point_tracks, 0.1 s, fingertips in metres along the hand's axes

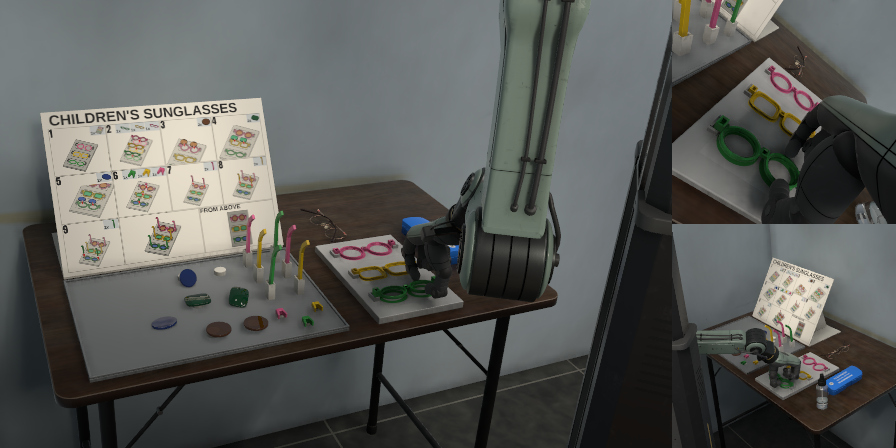R 158 114 1411, -5 90 43, -41 -41 82, 18, tips 23 30 129, 23 82 130, 8 53 77, -13 51 68. Base. Camera 722, 6 -90 -43
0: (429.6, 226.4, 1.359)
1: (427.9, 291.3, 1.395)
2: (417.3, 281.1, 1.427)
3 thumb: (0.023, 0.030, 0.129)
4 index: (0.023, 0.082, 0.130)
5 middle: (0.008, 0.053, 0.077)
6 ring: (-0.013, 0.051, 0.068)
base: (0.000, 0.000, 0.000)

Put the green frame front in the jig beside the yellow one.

0: (429.2, 229.5, 1.362)
1: (425.4, 292.1, 1.404)
2: (419.0, 285.9, 1.423)
3 thumb: (0.023, 0.033, 0.128)
4 index: (0.024, 0.077, 0.129)
